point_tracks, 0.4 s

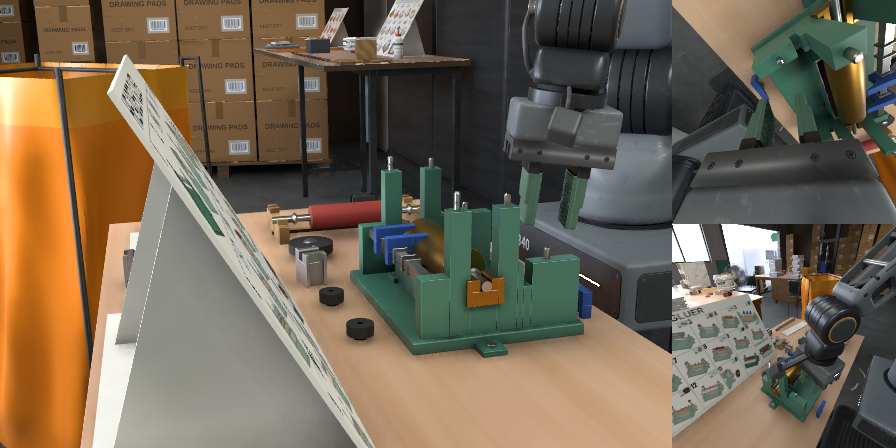R 206 -13 776, -9 96 26, -99 -11 6, 28. Base. Camera 297, -3 -97 -25
0: (567.4, 85.2, 0.745)
1: (571.9, 212.4, 0.775)
2: (522.5, 207.3, 0.778)
base: (0.000, 0.000, 0.000)

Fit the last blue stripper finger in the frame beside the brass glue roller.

0: (610.4, 102.1, 0.747)
1: (609.3, 227.8, 0.780)
2: (564.9, 225.2, 0.769)
